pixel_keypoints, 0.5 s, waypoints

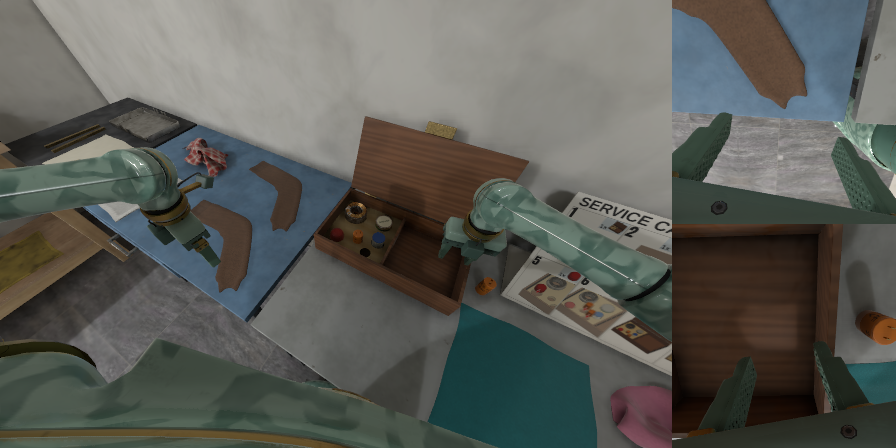R 300 82 579, 3 57 82, 95 25 -20, 51. L -300 55 513, -1 62 78, 77 51 -39, 88. Base. Head 14 52. Camera 610, 0 -62 -78

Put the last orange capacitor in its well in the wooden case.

R697530456647564456682578452 L337482500 E500500
